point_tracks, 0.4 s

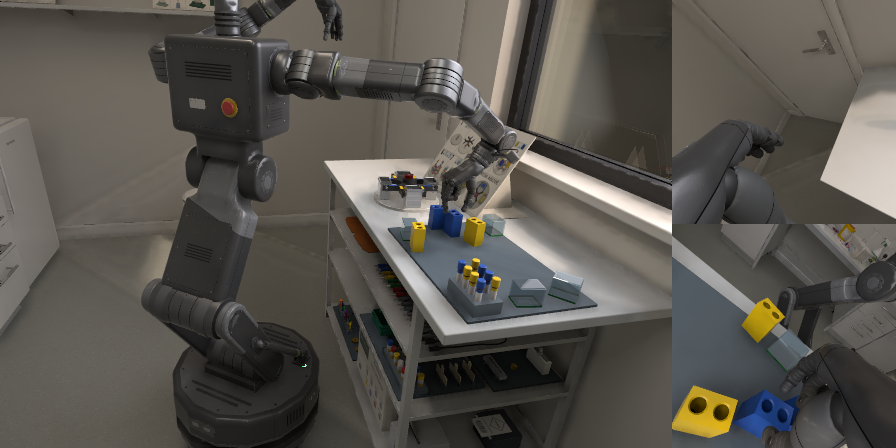R 335 -44 1224, -4 91 41, -97 7 -24, 24, tips 15 20 124, 15 74 125, 6 43 74, -9 40 66, -21 39 60. L -12 -655 1528, -4 91 41, -41 36 -84, 96, tips 15 12 123, 21 -106 124, 4 -106 125, -13 -107 122, -28 -104 102. Base. Camera 1367, 4 -91 -41
0: (461.4, 166.1, 1.175)
1: (461.5, 206.9, 1.230)
2: (447.5, 207.8, 1.219)
3: (0.015, 0.020, 0.124)
4: (0.015, 0.074, 0.125)
5: (0.006, 0.043, 0.074)
6: (-0.009, 0.040, 0.066)
7: (-0.021, 0.039, 0.060)
10: (332.8, -2.6, 1.478)
11: (324.6, 35.9, 1.479)
12: (338.3, 35.9, 1.576)
13: (0.015, 0.012, 0.123)
14: (0.021, -0.106, 0.124)
15: (0.004, -0.106, 0.125)
16: (-0.013, -0.107, 0.122)
17: (-0.028, -0.104, 0.102)
base: (0.000, 0.000, 0.000)

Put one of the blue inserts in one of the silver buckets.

0: (460.6, 169.8, 1.180)
1: (459.3, 210.3, 1.234)
2: (448.1, 211.1, 1.225)
3: (0.015, 0.026, 0.124)
4: (0.015, 0.067, 0.125)
5: (0.006, 0.044, 0.074)
10: (332.9, -2.6, 1.479)
11: (324.6, 35.9, 1.479)
12: (338.3, 35.9, 1.576)
